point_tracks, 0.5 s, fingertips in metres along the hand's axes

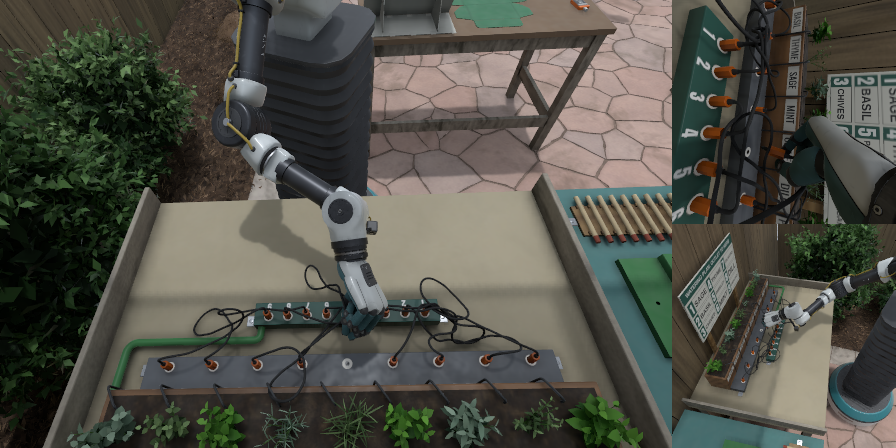R 25 199 639, -40 87 28, 75 49 -44, 0, tips 15 41 123, 16 54 124, 6 44 67, -10 42 59, -22 41 54. Base. Camera 758, -4 -56 -83
0: (376.7, 276.8, 0.606)
1: (344.3, 327.4, 0.643)
2: (352.7, 334.1, 0.635)
3 thumb: (0.015, 0.041, 0.123)
4 index: (0.016, 0.054, 0.124)
5 middle: (0.006, 0.044, 0.067)
6 ring: (-0.010, 0.042, 0.059)
7 little: (-0.022, 0.041, 0.054)
base: (0.000, 0.000, 0.000)

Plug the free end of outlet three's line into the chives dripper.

0: (377.4, 274.6, 0.603)
1: (344.7, 325.3, 0.641)
2: (353.2, 332.1, 0.633)
3 thumb: (0.015, 0.042, 0.123)
4 index: (0.016, 0.053, 0.124)
5 middle: (0.006, 0.044, 0.066)
7 little: (-0.021, 0.041, 0.054)
